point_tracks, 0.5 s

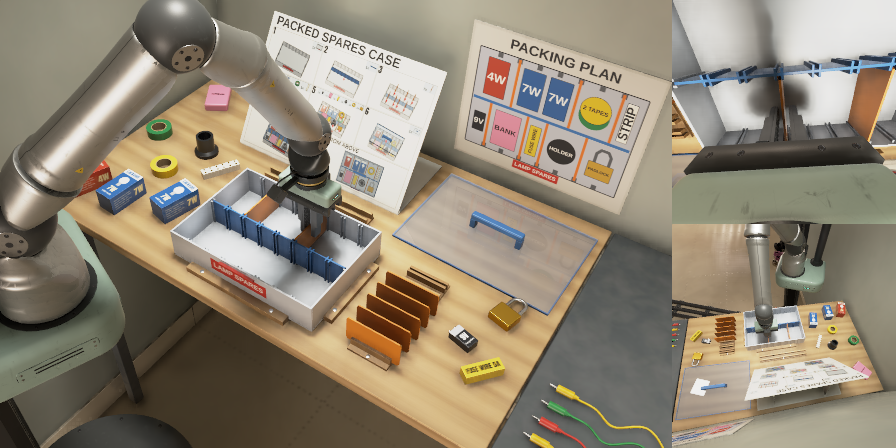R -49 6 1375, -1 72 70, -83 -40 40, 14. Base. Camera 1016, 1 -72 -70
0: (308.8, 178.6, 1.291)
1: (316.9, 229.7, 1.368)
2: (302.6, 222.6, 1.381)
base: (0.000, 0.000, 0.000)

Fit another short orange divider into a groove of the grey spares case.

0: (309.0, 167.5, 1.271)
1: (317.2, 219.8, 1.349)
2: (302.7, 212.7, 1.362)
